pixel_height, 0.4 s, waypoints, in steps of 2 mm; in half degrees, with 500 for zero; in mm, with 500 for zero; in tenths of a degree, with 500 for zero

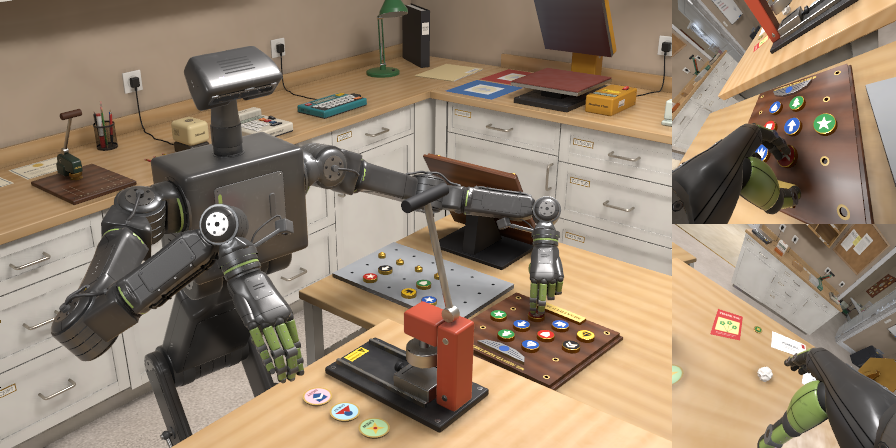R -123 708 1106, 0 100 0, 59 0 -80, 96, tips 15 -12 123, 21 106 124, 4 106 125, -13 107 122, -28 104 102. L 447 976 1712, 1 100 2, 19 -2 98, 46, tips 15 -16 124, 24 -77 125, 6 -77 125, -10 -40 66, -21 -39 59. Base. Camera 1822, -2 40 92, 100 4 0

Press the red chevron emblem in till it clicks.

R275353557t500500500 L535307417501500500501t499500500i500499500m500498500r500500500l500500499 B500500500
